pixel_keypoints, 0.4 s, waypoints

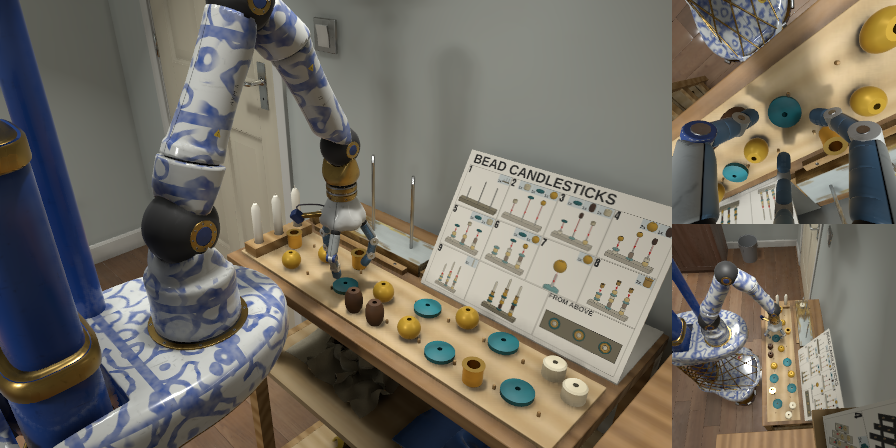R 17 77 1145, 4 88 47, 38 -45 81, 66, tips 0 -41 146, 35 20 147, -36 20 147. Base. Camera 688, -4 -88 -47

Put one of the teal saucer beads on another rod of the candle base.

R506496514501587516515557511t500502500i497499500m503499500
